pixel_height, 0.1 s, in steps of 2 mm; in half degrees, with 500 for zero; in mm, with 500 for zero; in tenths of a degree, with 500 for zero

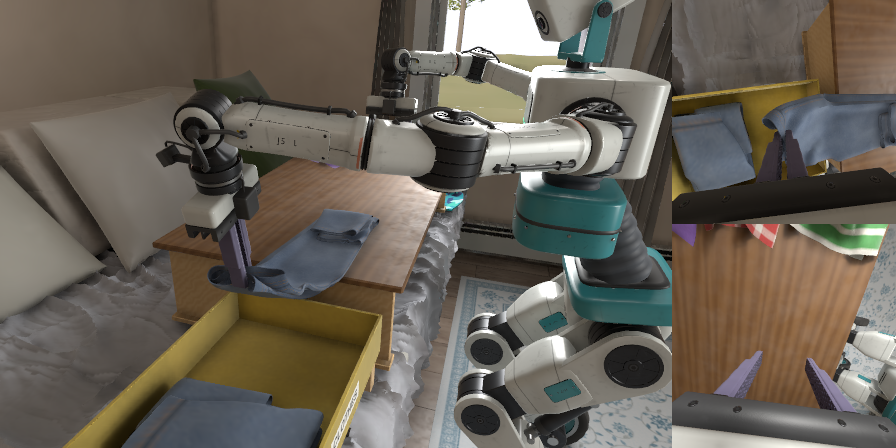R 145 334 1251, -5 99 -16, 95 0 -31, 79. L -140 361 643, 8 97 22, 31 -23 92, 8. Base. Camera 1184, 1 39 92, 100 -2 0

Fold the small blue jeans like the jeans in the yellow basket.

R386159425 L238268419500500500498 B500500500
